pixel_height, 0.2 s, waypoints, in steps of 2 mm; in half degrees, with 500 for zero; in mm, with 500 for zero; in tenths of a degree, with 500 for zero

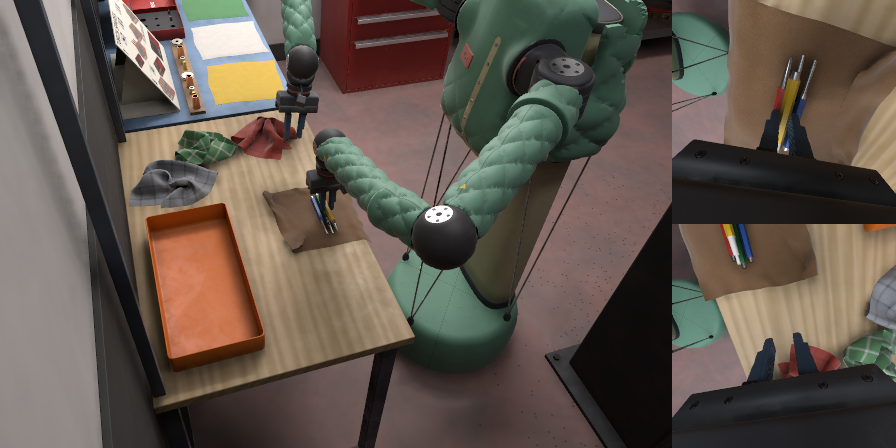R -69 1029 1350, -11 97 -22, -94 -17 -30, 26. L 33 1123 1157, 0 100 0, -95 0 -31, 13. Base. Camera 2011, 4 72 70, 100 -5 0

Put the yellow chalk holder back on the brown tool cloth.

R292132491 L326204442500500500495 B500500500
